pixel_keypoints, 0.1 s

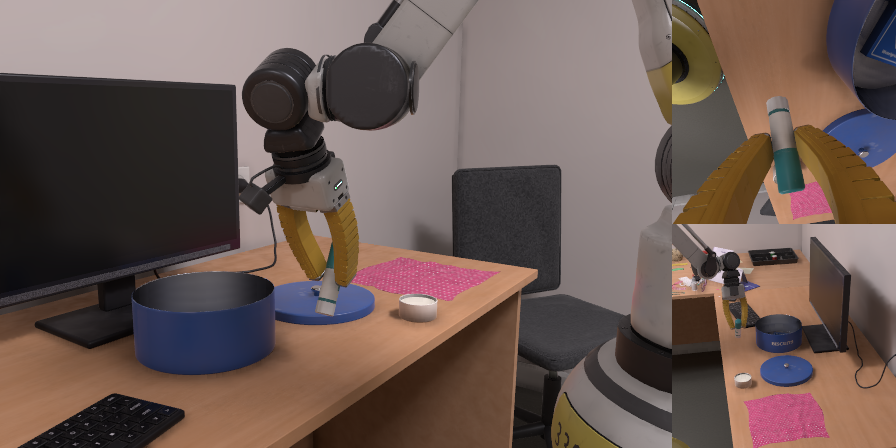R -5 67 791, 20 82 53, -85 -12 52, 23. Camera 332, 0 -98 -18

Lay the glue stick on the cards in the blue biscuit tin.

R467427527490556509468549506
